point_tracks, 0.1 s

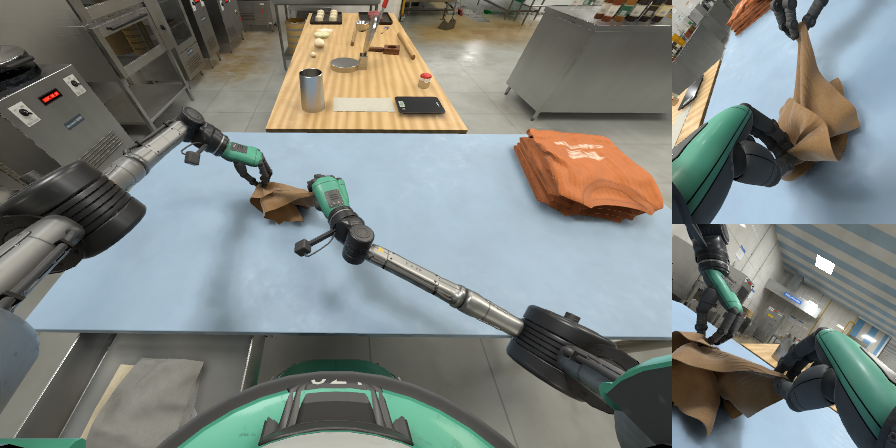R -57 -80 590, -32 -13 94, -22 -95 -20, 0, tips 17 44 122, 21 57 125, 4 55 124, -12 52 122, -28 54 110. L -231 -121 677, 7 61 79, -98 17 -5, 0, tips 16 -43 123, 21 -59 125, 4 -57 124, -13 -53 122, -28 -54 109. Base. Head 0 48. Camera 1334, 0 -61 -80
0: (326.2, 192.5, 0.477)
1: (314.5, 196.3, 0.592)
2: (312.6, 188.8, 0.588)
3: (0.017, 0.044, 0.122)
4: (0.021, 0.057, 0.125)
5: (0.004, 0.055, 0.124)
6: (-0.012, 0.052, 0.122)
7: (-0.028, 0.054, 0.110)
10: (242.9, 148.5, 0.582)
11: (255.2, 183.6, 0.677)
12: (261.8, 182.6, 0.678)
13: (0.016, -0.043, 0.123)
14: (0.021, -0.059, 0.125)
15: (0.004, -0.057, 0.124)
16: (-0.013, -0.053, 0.122)
17: (-0.028, -0.054, 0.109)
base: (0.000, 0.000, 0.000)
head: (0.000, 0.838)

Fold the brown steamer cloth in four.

0: (326.1, 192.2, 0.478)
1: (314.2, 196.1, 0.592)
2: (312.3, 188.7, 0.588)
3: (0.017, 0.053, 0.118)
4: (0.020, 0.048, 0.122)
5: (0.004, 0.054, 0.123)
10: (242.4, 148.8, 0.585)
11: (254.5, 183.8, 0.679)
12: (261.2, 182.7, 0.680)
13: (0.017, -0.054, 0.118)
14: (0.020, -0.049, 0.122)
15: (0.004, -0.054, 0.124)
